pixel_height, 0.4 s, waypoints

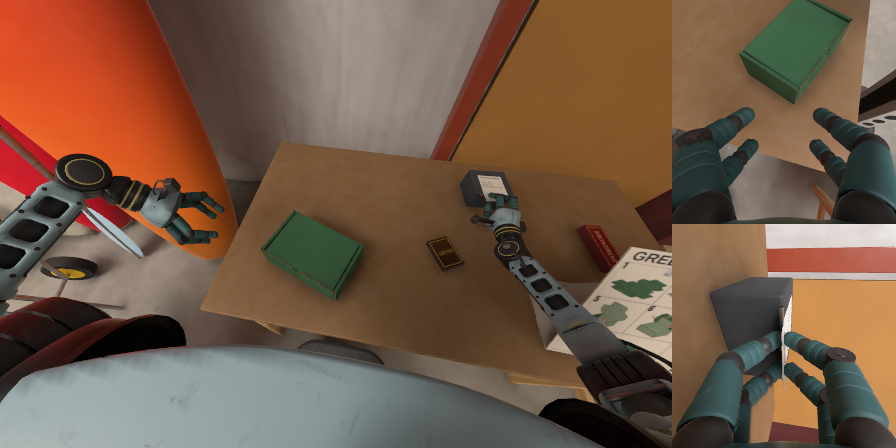R 511 555 453, 26 14 95, 1 -99 14, 0, tips 19 -7 132, 19 7 131, -19 7 131, -19 -8 132. L -302 456 295, 64 77 5, 8 0 -100, 56, tips 19 36 131, 19 -36 131, -19 -35 131, -19 36 131. Base. Head 10 57. Camera 633, 0 84 54, 100 0 0

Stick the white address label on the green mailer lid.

R504193111500500500500t499509495i500492496m500491495r500512493 L211223177500500500501t500500500i500500500m500500500r500500500 B500500500
